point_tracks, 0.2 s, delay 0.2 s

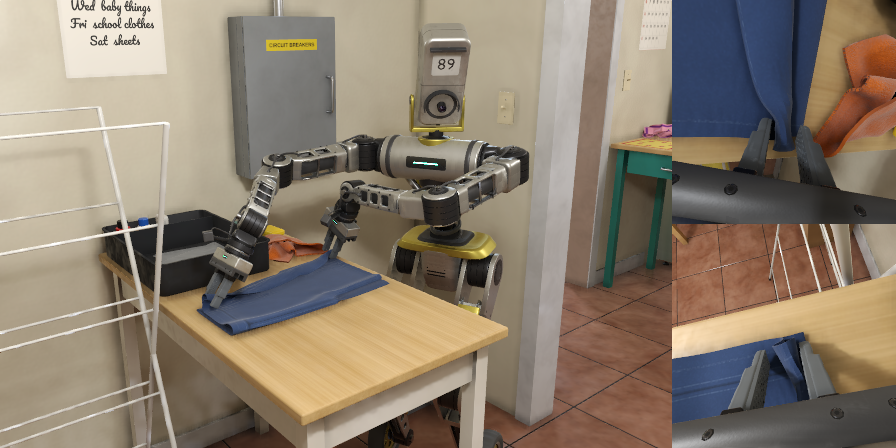R -298 182 1531, -46 88 -11, -60 -21 77, 33. L -17 78 1858, -32 80 51, -56 -59 59, 27. Base. Camera 631, -1 -96 -28
0: (234.4, 254.6, 1.544)
1: (215.8, 302.5, 1.510)
2: (205.8, 295.7, 1.551)
10: (342.4, 216.4, 1.797)
11: (324.7, 244.7, 1.872)
12: (333.7, 254.7, 1.844)
base: (0.000, 0.000, 0.000)

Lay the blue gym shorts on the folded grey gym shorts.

0: (228.4, 251.4, 1.568)
1: (209.9, 298.5, 1.534)
2: (200.2, 291.9, 1.575)
10: (338.4, 217.1, 1.808)
11: (319.8, 241.9, 1.890)
12: (328.1, 252.9, 1.865)
